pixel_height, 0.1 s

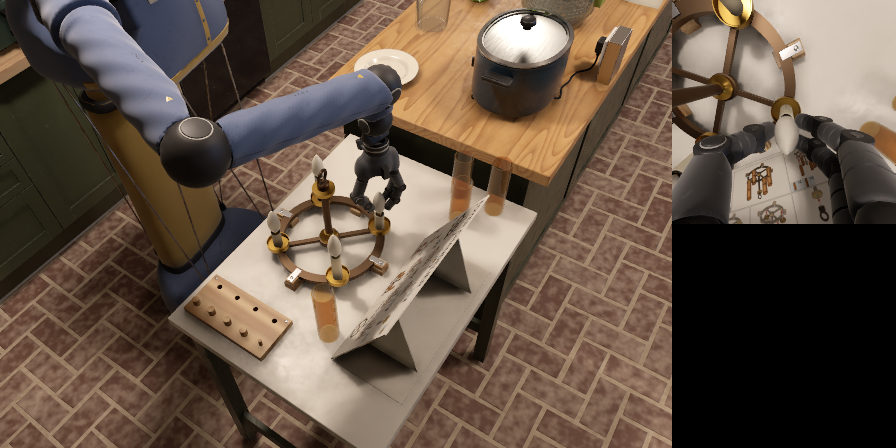R 31 1123 1006, 1 100 -4, 90 1 43, 21, tips 0 -22 177, 15 23 178, -15 21 178. Base. Camera 1255, -5 77 64, 100 7 0

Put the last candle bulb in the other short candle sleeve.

R376202131500549500485t500508498i500492498m500493498 B500500500
